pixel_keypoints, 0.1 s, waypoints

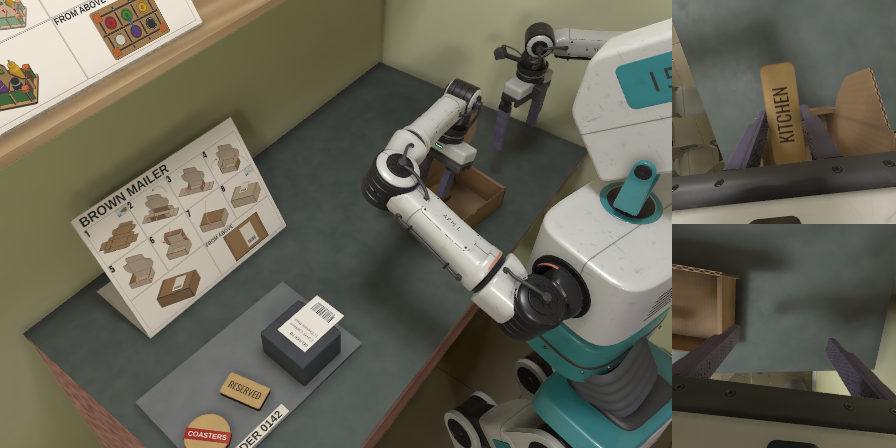R 451 -231 1560, 0 68 73, 75 -49 45, 128. L 202 -52 1393, -19 78 59, -67 -55 51, 47. Base. Camera 1130, 0 -68 -74

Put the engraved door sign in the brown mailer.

R687304500658382501694344500 L621379523596437519614454525 B500500500
